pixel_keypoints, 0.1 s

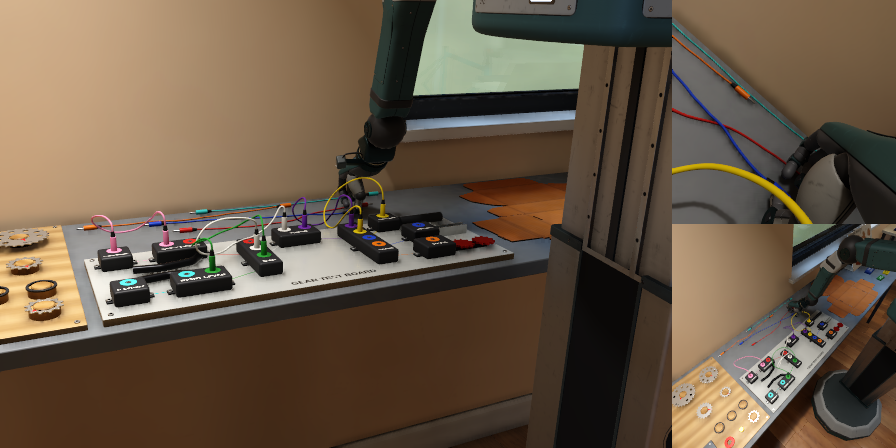R 30 -27 1457, -4 93 36, -35 -35 87, 7, tips 18 31 107, 18 63 108, 6 43 75. Base. Camera 426, 2 -95 -31

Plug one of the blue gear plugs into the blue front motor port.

R516407502514490504511485501t500505500i500494500m500500500 B500500500
